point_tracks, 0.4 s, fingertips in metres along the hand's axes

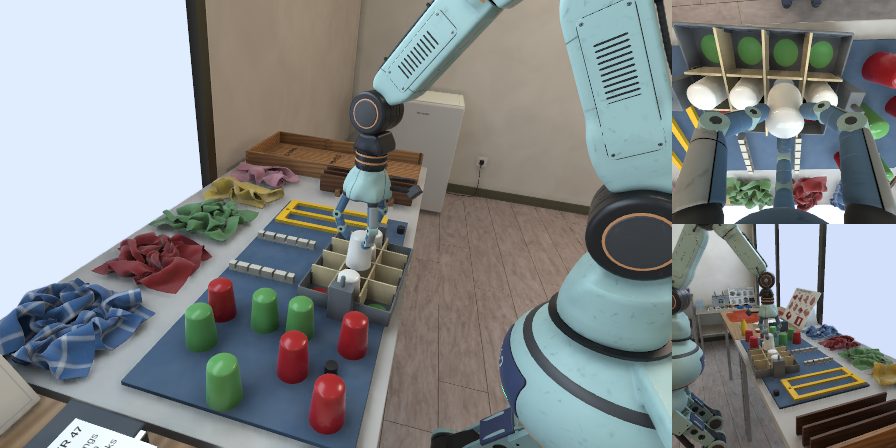R 53 24 794, -8 88 47, -73 28 -63, 38, tips 0 -26 146, 24 14 146, -23 13 146. Base. Camera 1331, 8 -88 -47
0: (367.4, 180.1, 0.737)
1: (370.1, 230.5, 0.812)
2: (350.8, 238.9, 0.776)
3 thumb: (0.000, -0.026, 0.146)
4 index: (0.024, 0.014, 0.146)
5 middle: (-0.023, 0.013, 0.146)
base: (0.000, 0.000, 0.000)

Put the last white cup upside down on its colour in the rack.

0: (366.7, 187.3, 0.745)
1: (367.1, 237.6, 0.815)
2: (352.8, 244.0, 0.788)
3 thumb: (0.000, -0.018, 0.143)
4 index: (0.014, 0.008, 0.142)
5 middle: (-0.012, 0.008, 0.142)
